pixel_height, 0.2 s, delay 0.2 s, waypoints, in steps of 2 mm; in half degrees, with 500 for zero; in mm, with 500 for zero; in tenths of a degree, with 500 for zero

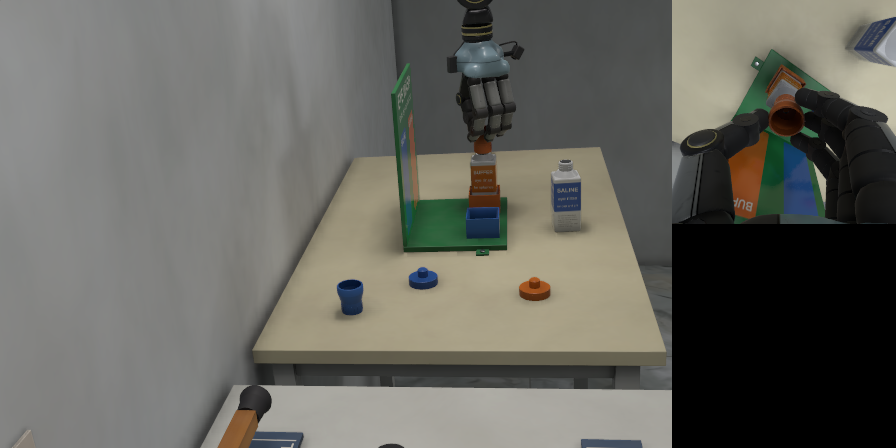R 244 479 1700, 0 100 0, 34 0 -94, 38, tips 0 -29 175, 30 21 176, 0 32 178, -30 20 176. Base. Camera 1465, -4 36 93, 99 10 0

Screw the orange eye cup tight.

R481127492500547500485t500513497i500500500m500486497r500500500 B500500500
